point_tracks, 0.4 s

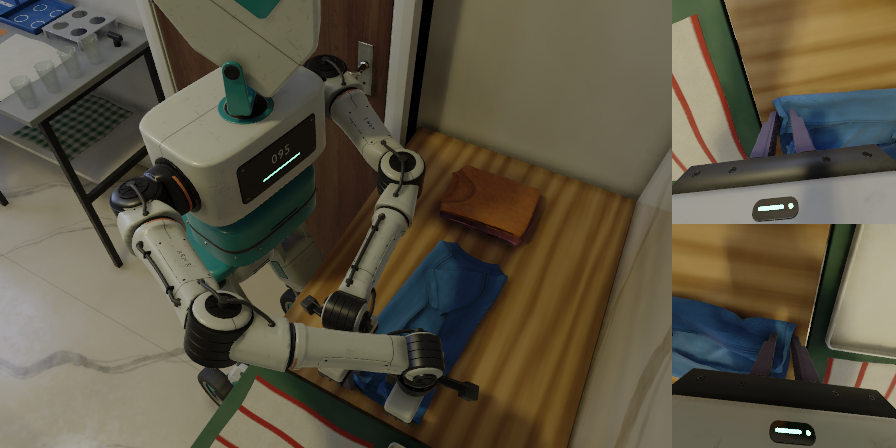R 133 344 1014, 2 57 82, -52 71 -48, 28. L 32 298 1053, 7 60 79, 53 -70 48, 23. Base. Camera 1013, -1 -64 -77
0: (411.8, 385.6, 0.915)
1: (411.1, 395.0, 1.025)
2: (399.6, 417.1, 1.003)
10: (348.2, 349.8, 0.958)
11: (357.0, 366.4, 1.063)
12: (345.7, 384.5, 1.043)
base: (0.000, 0.000, 0.000)

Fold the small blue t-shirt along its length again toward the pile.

0: (412.4, 384.9, 0.920)
1: (410.5, 396.4, 1.027)
2: (403.2, 410.7, 1.013)
10: (349.7, 349.9, 0.962)
11: (357.0, 368.0, 1.066)
12: (348.8, 381.2, 1.051)
